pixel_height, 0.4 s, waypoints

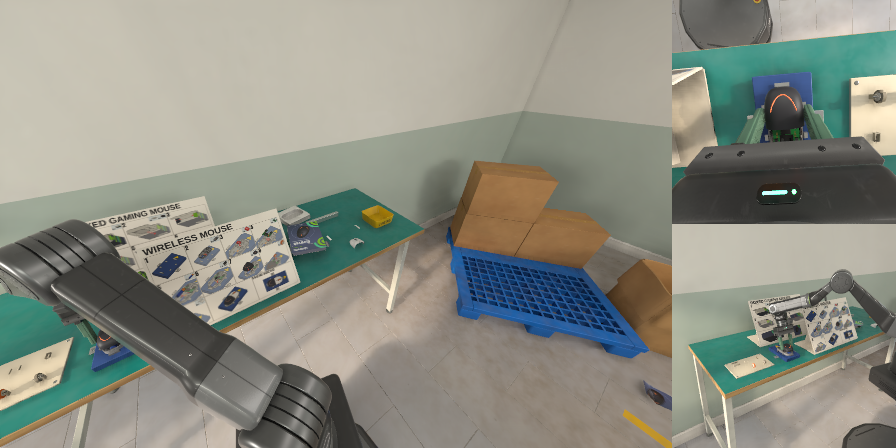R -656 627 357, 19 94 -28, -83 0 -55, 56. Base. Head -20 34. Camera 687, 0 57 82, 100 0 0

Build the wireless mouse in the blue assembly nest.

R110333050500500500491 B500500500
